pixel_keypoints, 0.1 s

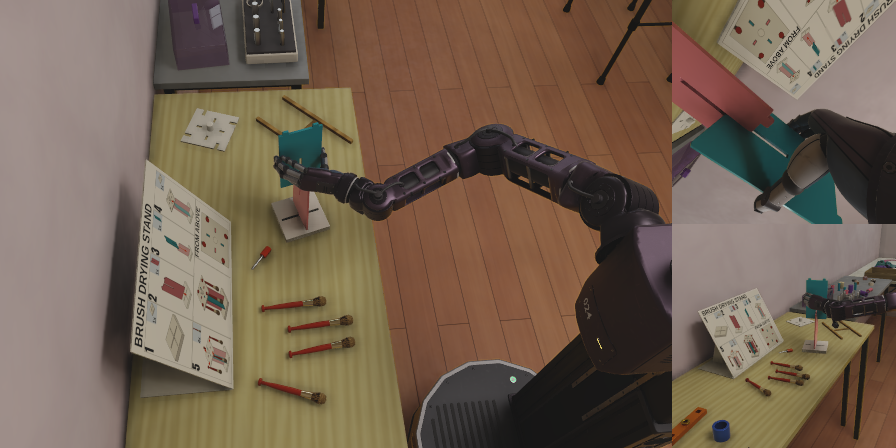R -77 -142 1280, -42 -77 48, -90 32 -29, 81, tips 11 -12 102, 17 94 102, 3 92 104, -11 94 100, -24 85 87. Base. Camera 1240, 5 -53 -84

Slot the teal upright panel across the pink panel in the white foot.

R486475521483405519444423521t501504501i499493502m500497500r500499500l500499500 B500500500
